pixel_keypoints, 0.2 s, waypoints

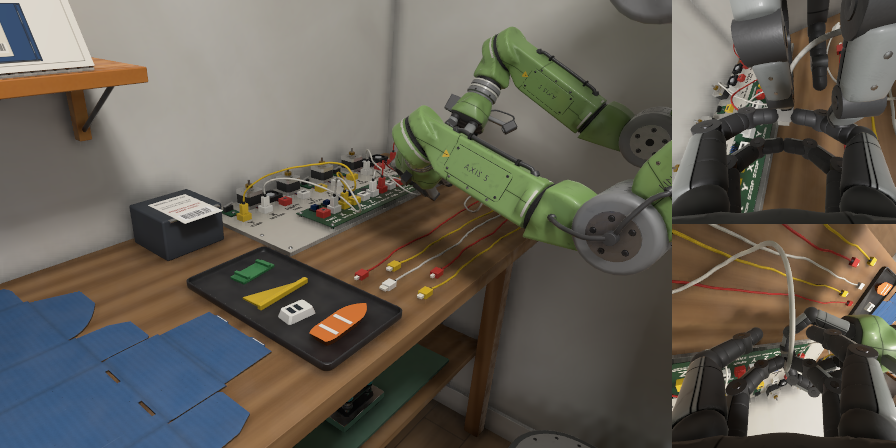R 210 -116 1006, -49 87 5, -28 -10 -95, 48, tips 18 -31 147, 18 33 147, -18 10 143, -18 -7 143. L 169 -93 1020, 15 15 98, 74 64 -21, 11, tips 18 14 131, 18 -13 131, -18 -6 130, -18 6 130. Base. Camera 416, 1 -91 -41

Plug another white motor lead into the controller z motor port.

R634331499605416502603404497t500500500i500500500m500482490r500518490 L584405500590437500576420501t500503500i500498500m500498500r500502500 B500500500
